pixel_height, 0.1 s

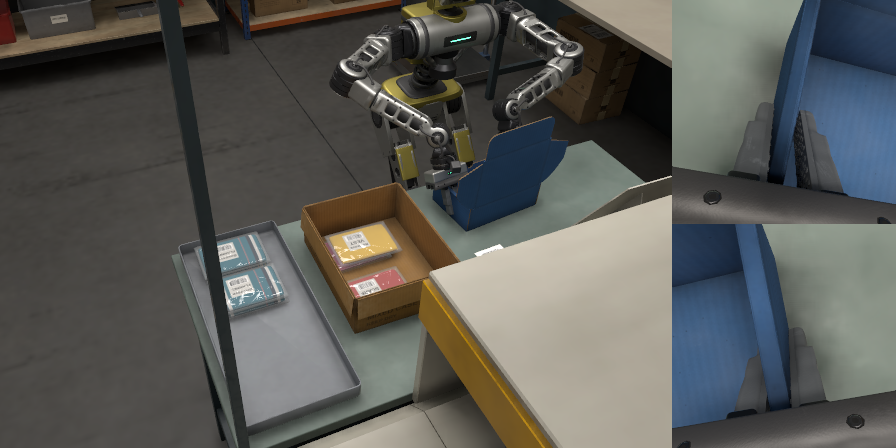R 322 1173 1395, 23 88 -42, -88 0 -48, 9. L 526 1160 1503, 24 86 -45, -87 -1 -49, 17. Base. Camera 1200, 0 66 75, 100 0 0

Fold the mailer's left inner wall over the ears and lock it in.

R451211017498499499499 L519181036502500499499 B500500500
